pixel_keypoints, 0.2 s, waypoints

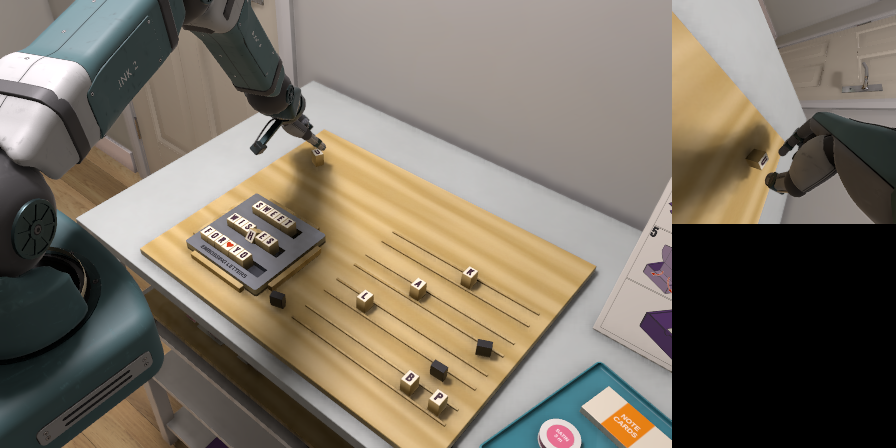R -42 -163 1297, 59 48 65, -41 -52 75, 18, tips 15 24 124, 16 70 126, 7 44 74. Base. Camera 1627, -1 -74 -68

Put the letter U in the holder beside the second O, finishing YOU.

R438324504481383506475372502t500500500i500500499m500500500
